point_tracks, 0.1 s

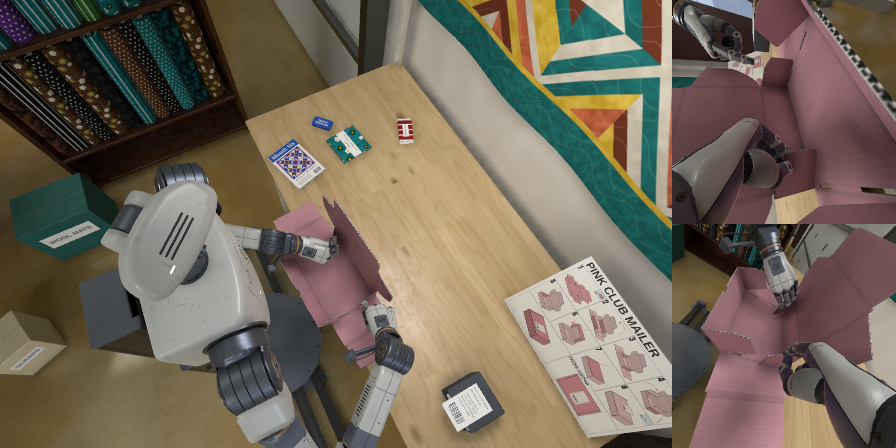R 107 290 1093, 2 39 92, -18 -90 39, 0, tips 33 78 95, 28 109 122, 5 41 64, -10 38 59, -22 37 54. L -17 75 1236, 49 -23 84, -79 -54 30, 0, tips 18 -41 124, 21 -54 126, 3 -49 125, -11 -40 115, -28 -49 110. Base. Camera 2021, -2 -40 -92
0: (374.7, 316.1, 0.982)
1: (372.5, 326.3, 1.089)
2: (370.9, 319.4, 1.097)
3: (0.033, 0.078, 0.095)
4: (0.028, 0.109, 0.122)
5: (0.005, 0.041, 0.064)
6: (-0.010, 0.038, 0.059)
7: (-0.022, 0.037, 0.054)
10: (310.2, 257.0, 1.135)
11: (327.6, 244.1, 1.239)
12: (332.3, 247.5, 1.233)
13: (0.018, -0.041, 0.124)
14: (0.021, -0.054, 0.126)
15: (0.003, -0.049, 0.125)
16: (-0.011, -0.040, 0.115)
17: (-0.028, -0.049, 0.110)
base: (0.000, 0.000, 0.000)

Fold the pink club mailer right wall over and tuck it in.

0: (390.8, 329.3, 0.973)
1: (386.5, 338.4, 1.079)
2: (386.0, 331.2, 1.087)
3: (0.033, 0.079, 0.095)
4: (0.029, 0.109, 0.122)
7: (-0.022, 0.038, 0.054)
10: (311.1, 256.5, 1.146)
11: (327.8, 244.6, 1.252)
12: (332.6, 248.0, 1.246)
13: (0.020, -0.075, 0.105)
14: (0.019, -0.032, 0.115)
15: (0.005, -0.042, 0.120)
16: (-0.012, -0.048, 0.122)
17: (-0.028, -0.050, 0.110)
